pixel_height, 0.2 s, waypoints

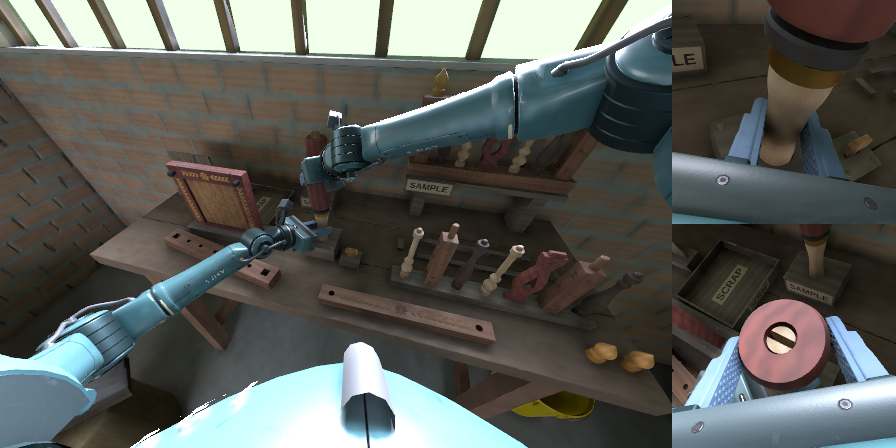R -41 285 487, -31 64 70, 92 1 39, 71. L -37 453 489, 70 33 63, 67 -1 -75, 29. Base. Camera 539, 0 67 74, 100 0 0

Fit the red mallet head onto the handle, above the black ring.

R319184234497485499491 L323226085500500501471 B501499500
